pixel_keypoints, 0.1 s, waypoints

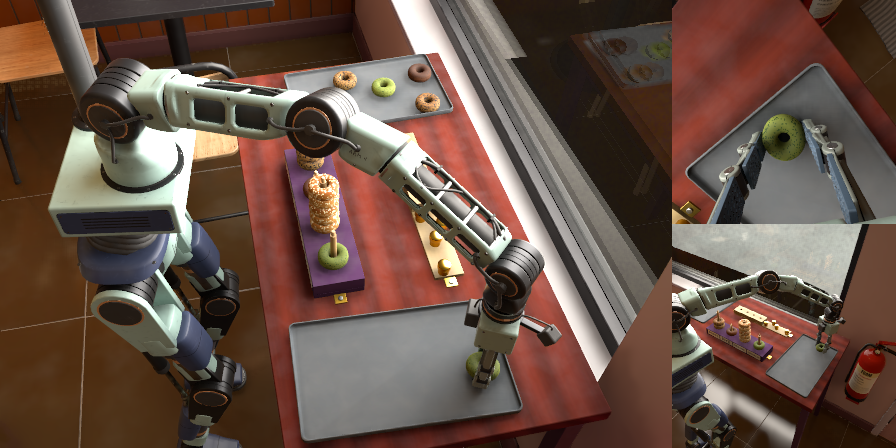R 260 244 1209, 1 64 77, -28 74 -61, 51. Base. Camera 1113, -1 -64 -76

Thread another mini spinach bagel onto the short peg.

R652617473643650474637699476 B500500500
